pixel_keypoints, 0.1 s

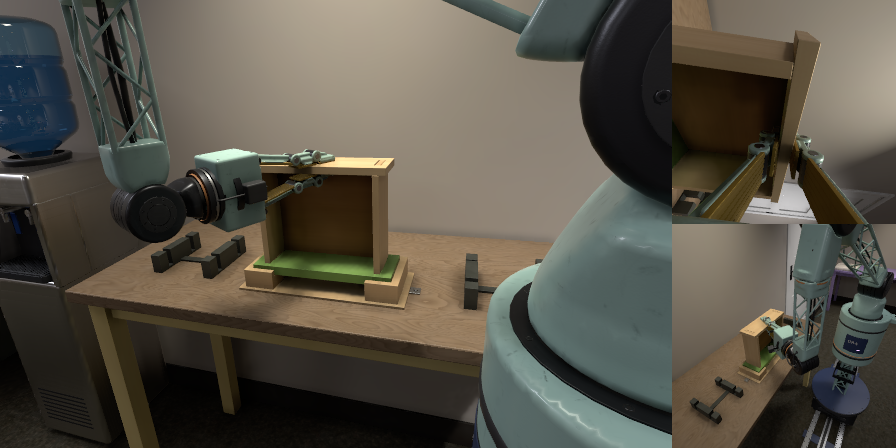R -29 -115 809, 73 -28 62, -6 -93 -36, 15. Camera 431, -5 -94 -34

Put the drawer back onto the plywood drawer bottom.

R435433501485430503484396498
